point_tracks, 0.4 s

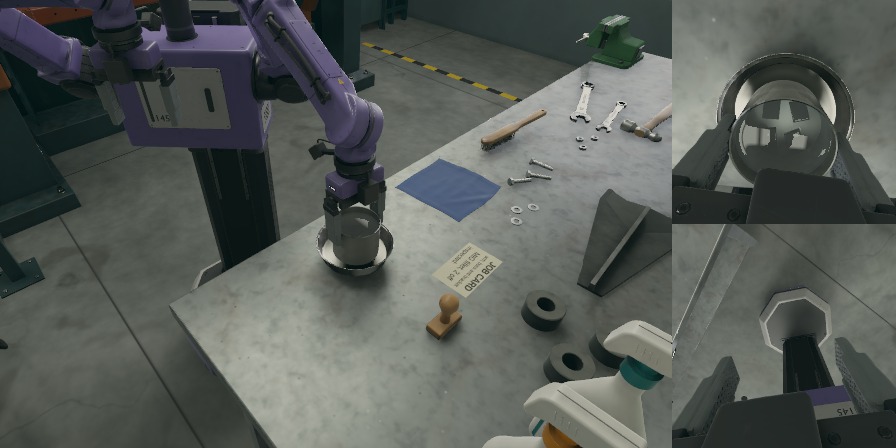R -333 -189 751, 1 74 67, -100 -3 5, 94. L 38 4 803, 5 78 63, -80 40 -44, 89. Camera 618, -1 -74 -67
0: (121.9, 45.3, 0.671)
1: (177.2, 115.8, 0.748)
2: (113.7, 114.5, 0.754)
10: (353.9, 170.6, 0.728)
11: (331.9, 237.4, 0.779)
12: (377.3, 213.9, 0.827)

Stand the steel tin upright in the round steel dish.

0: (122.0, 45.0, 0.671)
1: (177.2, 115.5, 0.749)
2: (113.8, 114.2, 0.754)
10: (353.9, 171.8, 0.731)
11: (330.9, 239.0, 0.781)
12: (378.3, 214.3, 0.831)
